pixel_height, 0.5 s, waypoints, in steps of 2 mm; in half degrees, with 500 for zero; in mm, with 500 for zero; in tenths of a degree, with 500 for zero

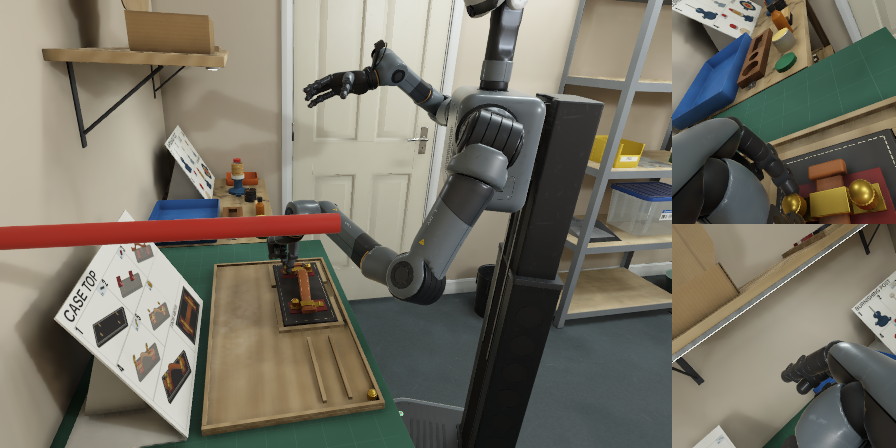R -23 110 1180, -50 40 -77, -82 5 57, 96, tips 17 -13 122, 29 106 123, 6 107 125, -18 107 121. L -118 572 1051, 0 100 -1, 61 -1 -80, 5, tips 16 -30 123, 25 -59 124, 6 -45 64, -14 -43 57. Base. Camera 1440, 2 38 92, 100 -5 0

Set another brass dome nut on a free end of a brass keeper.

R324093665 L284265433500536499495t501491498i499508497m500500500r500501501 B500500500
